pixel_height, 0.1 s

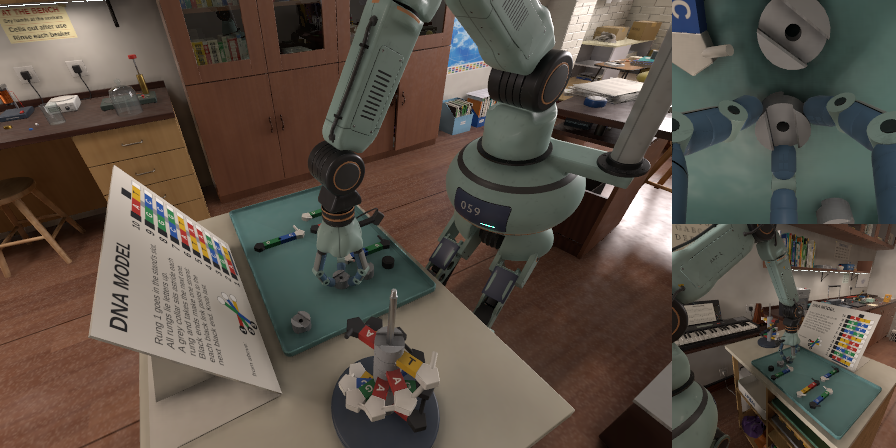R -12 493 479, 0 100 0, 1 0 -100, 31, tips 0 -24 146, 20 12 147, -21 12 146. Base. Camera 520, -3 60 80, 100 5 0

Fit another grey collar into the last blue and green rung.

R340270038500503500485t500503499i495497498m503498499 B500500500
